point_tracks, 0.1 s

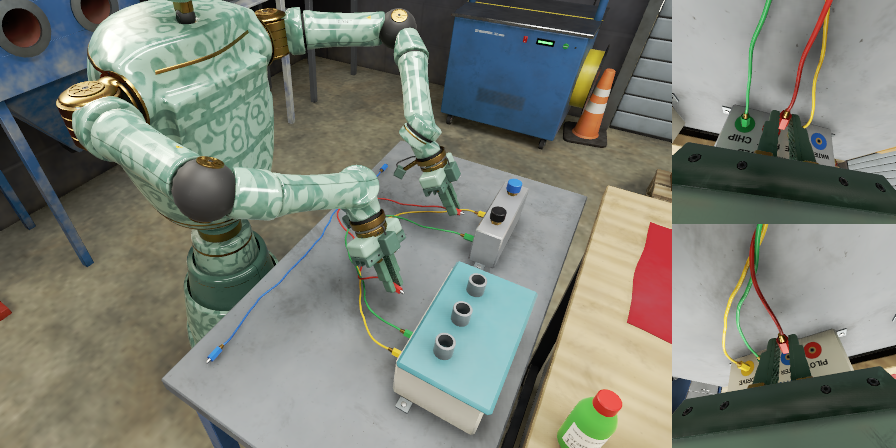R 115 118 886, 38 87 31, 69 -49 53, 13. L 283 -39 1065, 46 80 39, 46 -59 66, 13. Base. Camera 747, -2 -75 -67
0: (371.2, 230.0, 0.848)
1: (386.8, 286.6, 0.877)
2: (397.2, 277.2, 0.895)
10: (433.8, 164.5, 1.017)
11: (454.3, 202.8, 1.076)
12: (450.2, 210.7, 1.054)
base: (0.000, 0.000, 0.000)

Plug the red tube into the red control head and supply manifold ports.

0: (382.6, 234.2, 0.856)
1: (402.9, 286.1, 0.892)
2: (407.7, 280.0, 0.904)
10: (440.3, 170.1, 1.019)
11: (459.2, 210.8, 1.070)
12: (456.2, 215.4, 1.057)
